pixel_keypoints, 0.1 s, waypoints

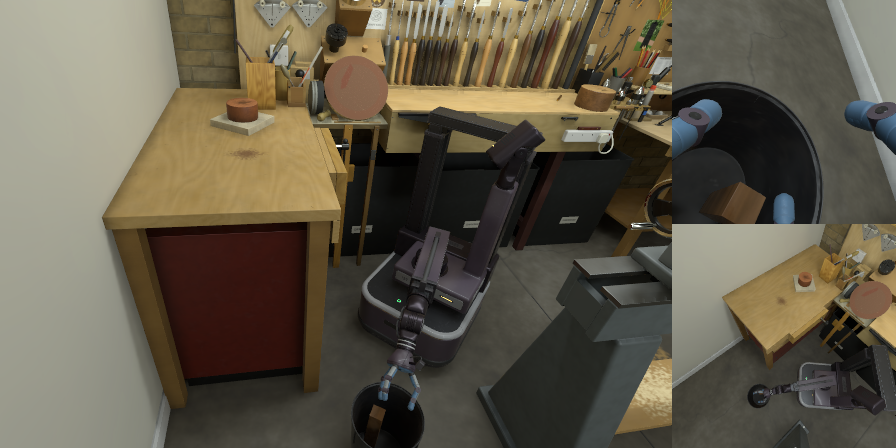R 175 543 1194, -32 87 -37, -95 -29 13, 100, tips 0 -59 147, 50 29 146, -50 29 147. Camera 1473, 7 -82 -57

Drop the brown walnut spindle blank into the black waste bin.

R565701500575770499536747500i500500500m500500500
